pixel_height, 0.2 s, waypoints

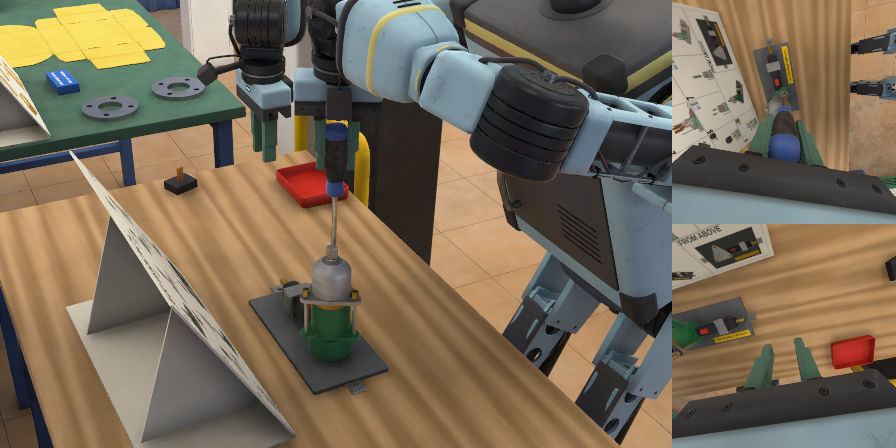R -101 639 1292, 0 100 0, -44 0 90, 30. L 10 548 1080, -1 100 1, 100 1 3, 29. Base. Camera 849, 1 51 86, 100 -2 0

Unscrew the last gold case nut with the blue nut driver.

R264147212500500500500 L333158303501391500471 B500500500
